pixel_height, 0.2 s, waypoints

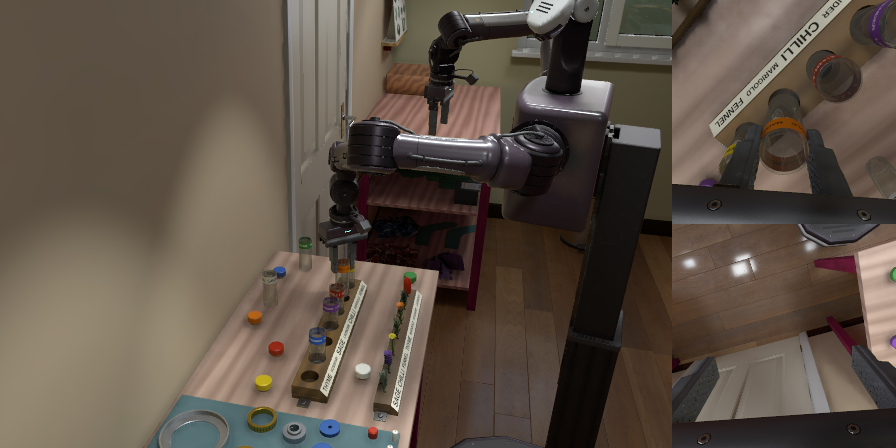R 300 547 1744, 0 100 0, -41 0 -91, 110. L 23 786 1348, 0 100 0, -89 0 -46, 35. Base. Camera 912, 0 44 90, 100 -1 0

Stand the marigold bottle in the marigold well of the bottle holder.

R437124366500500500500 L341269116500500500466 B500500500
